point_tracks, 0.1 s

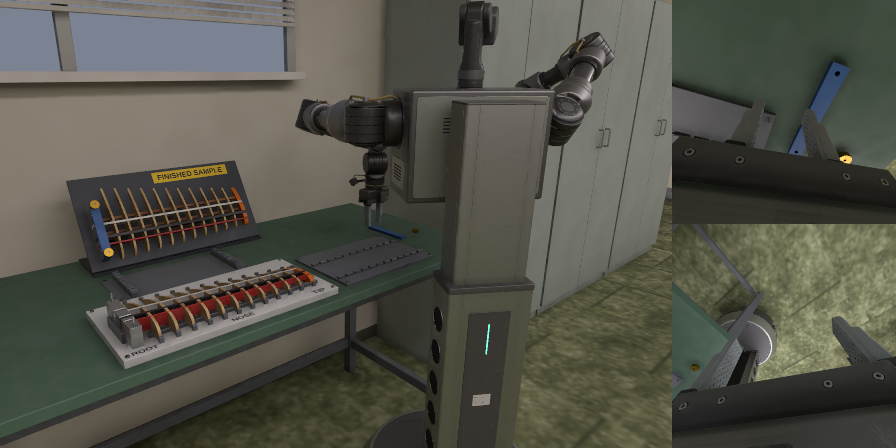R 653 -184 1802, 0 96 30, 96 -8 26, 110. L 132 -11 1764, -1 96 29, 71 -20 68, 46. Base. Camera 1383, 0 -96 -29
0: (518.5, 139.2, 1.767)
1: (499.2, 173.4, 1.786)
2: (530.4, 171.5, 1.819)
10: (373.3, 186.9, 1.729)
11: (378.2, 218.1, 1.787)
12: (366.0, 221.7, 1.742)
base: (0.000, 0.000, 0.000)

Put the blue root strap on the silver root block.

0: (518.6, 139.3, 1.767)
1: (499.3, 173.5, 1.785)
2: (530.4, 171.6, 1.819)
10: (383.1, 186.5, 1.746)
11: (388.2, 217.5, 1.802)
12: (375.4, 220.9, 1.760)
